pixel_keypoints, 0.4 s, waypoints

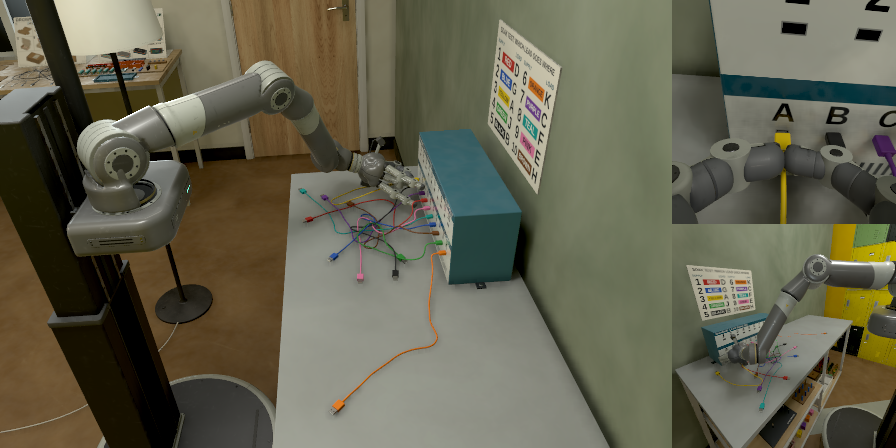R 240 -142 1666, 96 24 16, 1 52 -85, 0, tips 0 -12 158, 30 110 168, 0 9 160, -30 110 168. Base. Camera 893, -5 -83 -55

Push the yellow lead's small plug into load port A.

R543417499578429499579434499t500503499i500499501m500494498r500499501 B500500500
